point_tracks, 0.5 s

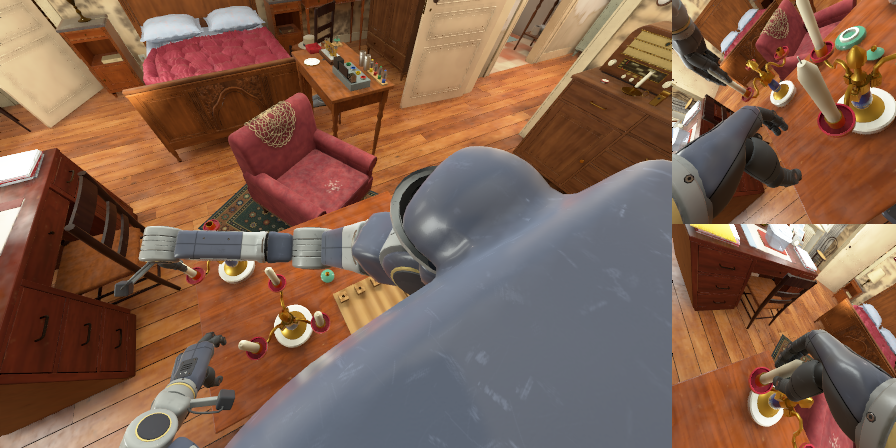R -451 121 645, 1 54 84, -89 -38 26, 11, tips 15 33 124, 23 58 125, 6 59 125, -10 43 56, -22 42 51. L -297 347 569, 0 54 84, 25 82 -52, 65, tips 15 -6 124, 24 -87 126, 6 -87 125, -10 -40 66, -22 -39 60. Base. Head -45 57. Camera 871, 0 -54 -84
0: (148.7, 246.3, 0.544)
1: (182.3, 267.4, 0.641)
2: (174.7, 262.8, 0.649)
3: (0.015, 0.033, 0.124)
4: (0.023, 0.058, 0.125)
5: (0.006, 0.059, 0.125)
6: (-0.010, 0.043, 0.056)
7: (-0.022, 0.042, 0.051)
10: (192.6, 358.4, 0.468)
11: (217.6, 379.4, 0.547)
12: (218.3, 341.2, 0.592)
13: (0.015, -0.006, 0.124)
14: (0.024, -0.087, 0.126)
15: (0.006, -0.087, 0.125)
16: (-0.010, -0.040, 0.066)
17: (-0.022, -0.039, 0.060)
base: (0.000, 0.000, 0.000)
head: (-0.785, 1.001)

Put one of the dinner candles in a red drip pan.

0: (154.7, 249.9, 0.562)
1: (185.5, 269.1, 0.660)
2: (180.8, 266.2, 0.665)
3: (0.019, 0.067, 0.108)
4: (0.020, 0.040, 0.117)
5: (0.005, 0.042, 0.117)
7: (-0.021, 0.042, 0.051)
10: (192.5, 358.2, 0.468)
11: (217.5, 379.3, 0.547)
12: (218.2, 341.1, 0.592)
16: (-0.010, -0.040, 0.065)
17: (-0.021, -0.039, 0.060)
